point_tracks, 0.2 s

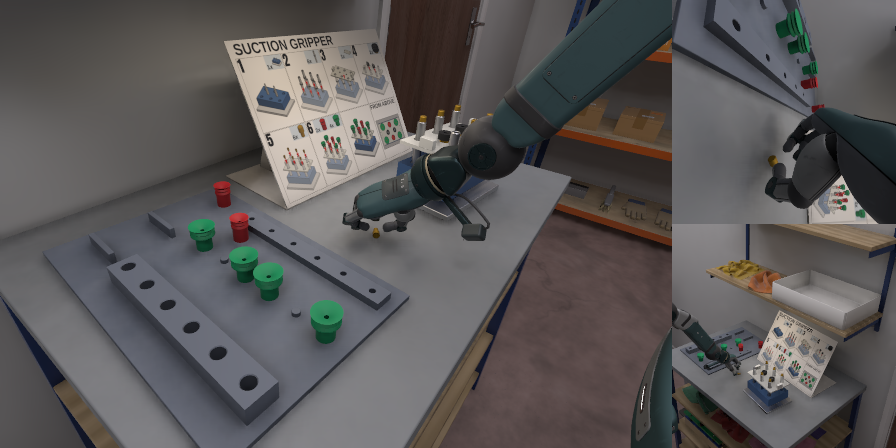R 65 8 642, -4 44 90, -100 -4 -2, 10, tips 17 29 107, 18 65 107, 6 44 74. Base. Camera 365, 5 -84 -54
0: (385.4, 190.5, 0.535)
1: (383.4, 228.0, 0.643)
2: (365.3, 227.2, 0.642)
3: (0.017, 0.029, 0.107)
4: (0.018, 0.065, 0.107)
5: (0.006, 0.044, 0.074)
base: (0.000, 0.000, 0.000)

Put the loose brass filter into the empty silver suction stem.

0: (387.4, 192.1, 0.532)
1: (383.6, 226.7, 0.642)
2: (365.5, 226.2, 0.641)
3: (0.017, 0.029, 0.106)
5: (0.006, 0.044, 0.073)
